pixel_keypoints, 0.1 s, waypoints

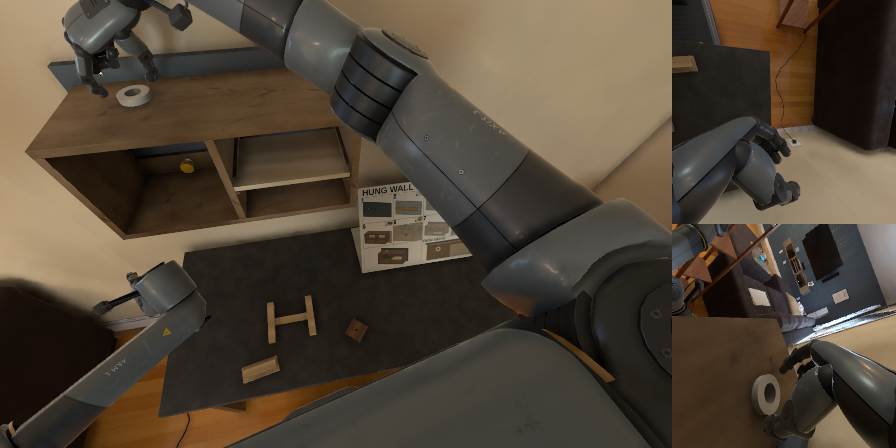R -361 -247 474, -27 28 92, -83 41 -37, 40, tips 17 8 123, 27 86 125, 6 44 74, -13 40 67. L -460 143 642, -79 -31 53, -5 -83 -56, 36, tips 17 -20 124, 26 -73 124, 6 -73 124, -13 -40 67. Base. Head -21 54. Camera 867, 0 -59 -80

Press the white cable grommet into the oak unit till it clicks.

R248175493305276493269286497t500500500i500498500m500500501r500500500 L326628499297580502306601497t500501500i500501500m500500500r500500500 B500500500 E500500
